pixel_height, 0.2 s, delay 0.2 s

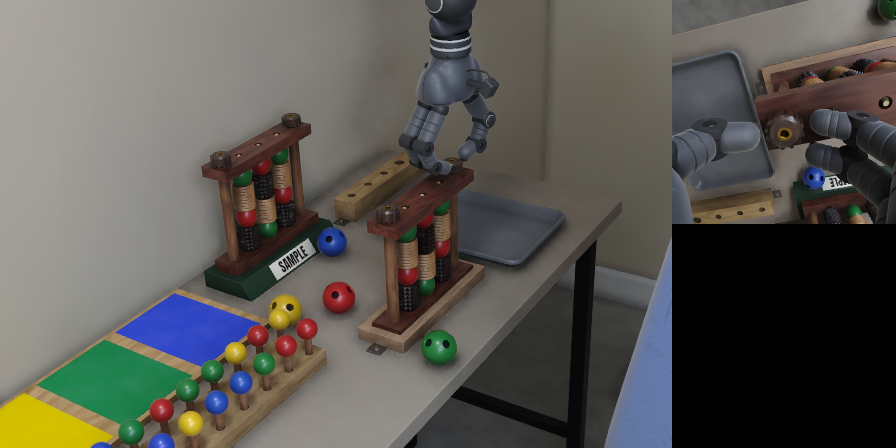R 135 632 1397, -1 100 1, -78 0 -62, 37, tips 0 -31 158, 15 30 160, -15 29 160. Base. Camera 840, -3 46 89, 100 7 0

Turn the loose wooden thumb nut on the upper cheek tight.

R450164206500469500499t500500500i500500500m500500500 B500500500
